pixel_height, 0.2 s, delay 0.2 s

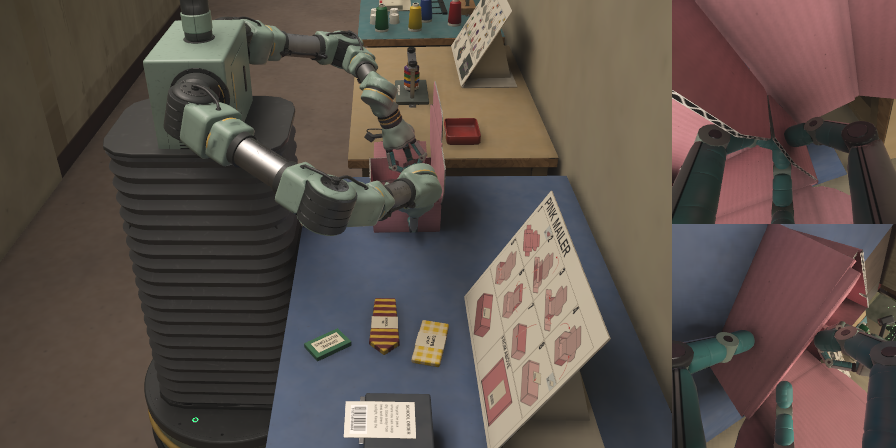R 147 909 1492, 0 64 77, 0 -77 64, 62, tips 0 -39 141, 34 20 141, -34 20 141. L 173 939 1717, 38 93 -1, 3 0 100, 0, tips 0 9 132, 5 -6 132, -6 -5 132. Base. Camera 980, -2 54 84, 100 4 0

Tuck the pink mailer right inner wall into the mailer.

R409205059469500499499t500500500i500500501m500499500 L411170038500500501508t500484488i482513480m519513479 B500500500
